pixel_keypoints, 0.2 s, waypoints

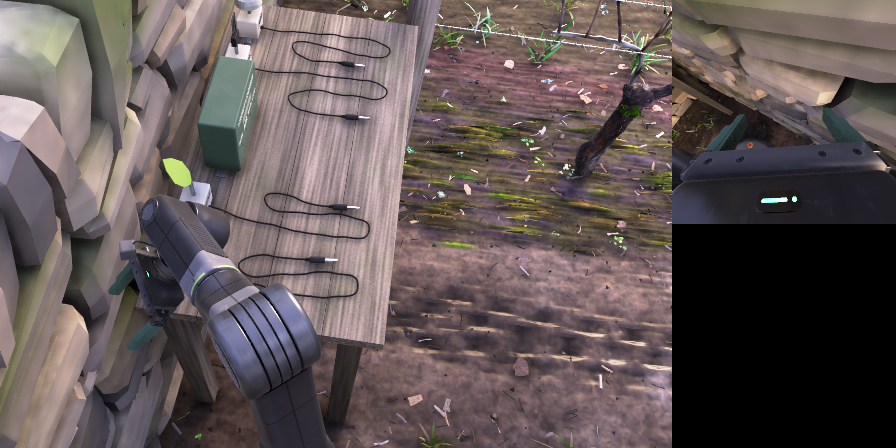R -364 159 1130, -66 67 35, -44 -72 54, 110. Base. Camera 1334, 5 -51 -86

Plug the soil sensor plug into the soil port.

R330569500302681500282592500 B505430558
